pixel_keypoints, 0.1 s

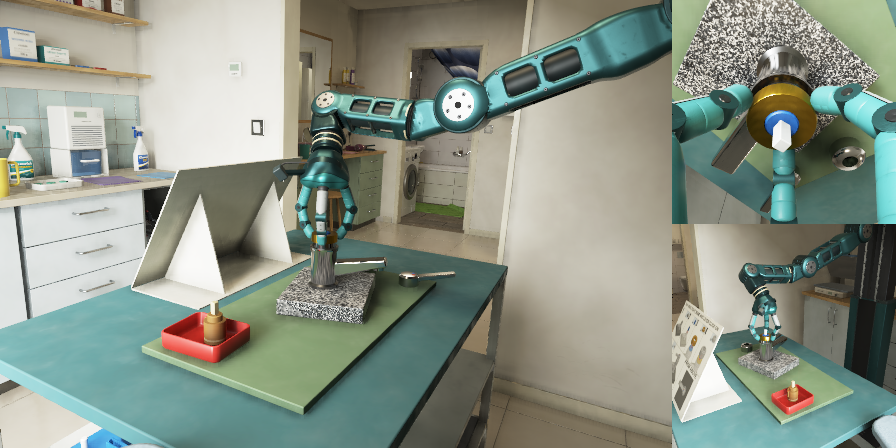R -23 18 917, -3 97 23, 8 -22 97, 48, tips 0 -34 153, 27 15 153, -29 16 153. Camera 371, 4 -97 -22

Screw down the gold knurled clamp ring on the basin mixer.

R490421500482516512493509489t500509497i490494495m511494495
